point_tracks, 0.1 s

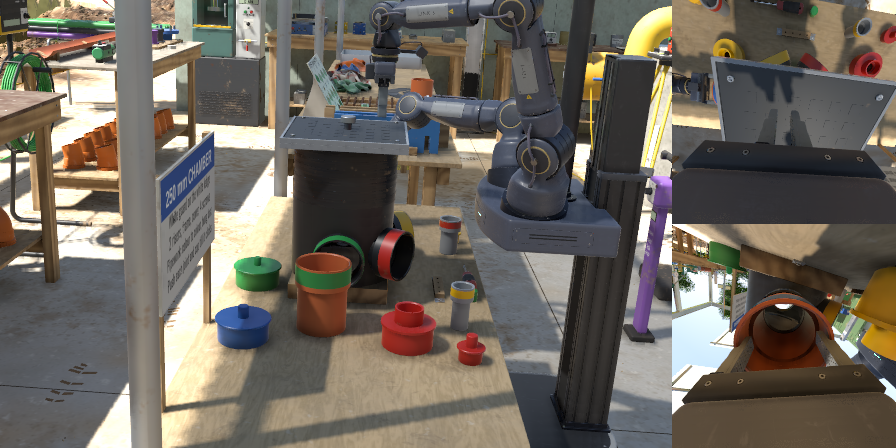R 32 -38 2261, -6 29 -95, 92 39 6, 91. L 112 -273 1936, -4 96 29, -2 29 -96, 18. Base. Camera 1420, 4 -95 -30
0: (348.3, 198.5, 2.376)
1: (328.3, 202.1, 2.258)
2: (364.4, 217.3, 2.265)
10: (384.0, 60.1, 1.900)
11: (381.3, 111.7, 1.917)
12: (380.8, 109.2, 1.954)
base: (0.000, 0.000, 0.000)

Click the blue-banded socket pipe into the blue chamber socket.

0: (347.9, 198.3, 2.377)
1: (327.8, 201.8, 2.259)
2: (364.8, 217.2, 2.267)
10: (383.9, 60.1, 1.900)
11: (381.3, 111.7, 1.917)
12: (380.7, 109.2, 1.954)
base: (0.000, 0.000, 0.001)
